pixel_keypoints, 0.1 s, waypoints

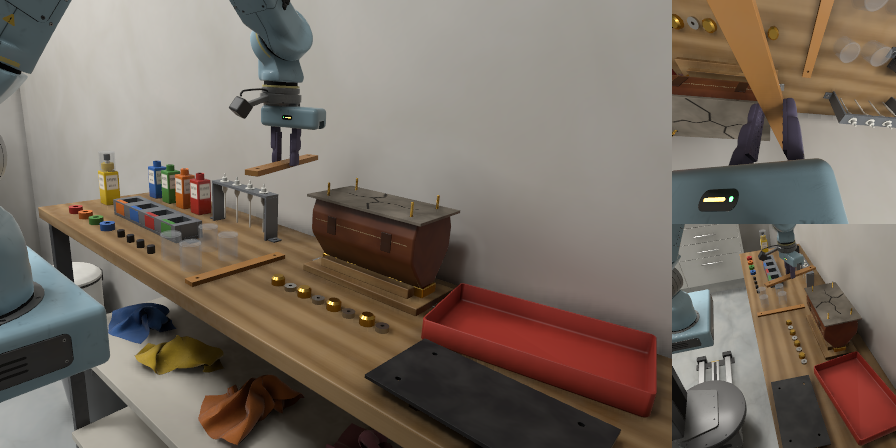R -98 -117 821, -5 96 28, -92 -16 36, 23. Base. Camera 350, 5 -96 -28

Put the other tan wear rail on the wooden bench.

R415356520419459521412456518 B500500500
